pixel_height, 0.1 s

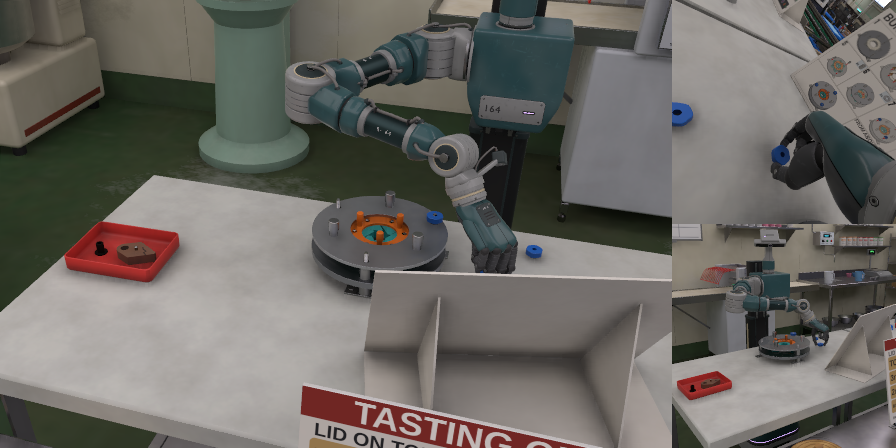R 286 686 955, 0 100 0, 59 0 -81, 15, tips 15 25 124, 15 67 125, 7 43 67, -10 40 60, -21 40 54. Base. Camera 718, 1 52 85, 100 -2 0

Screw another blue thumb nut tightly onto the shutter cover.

R489259062500492500485t501507499i501492499m500500497r500501497l500500499 B500500500
